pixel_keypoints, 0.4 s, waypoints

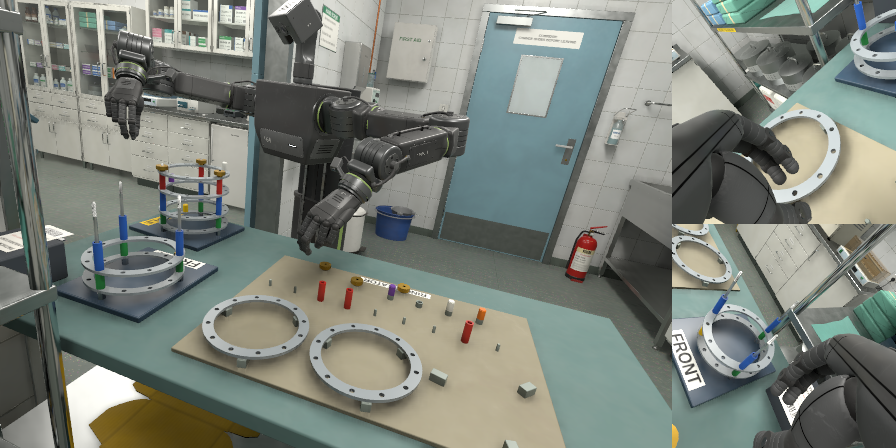R -453 -204 840, -13 94 32, 19 34 -92, 30, tips 13 18 105, 19 60 106, 6 61 105, -9 34 55, -18 33 50. L -43 39 700, -32 86 40, 57 -17 80, 23, tips 13 -22 104, 20 -57 105, 5 -58 105, -9 -34 55, -18 -32 50. Base. Camera 400, 13 -94 -33

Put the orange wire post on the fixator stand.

R294277500t500500500i500501499m500500501r500500500l500500500 L583473520567556509560564515t500500500i500501500m500500500r500500499l500500500 B500500500
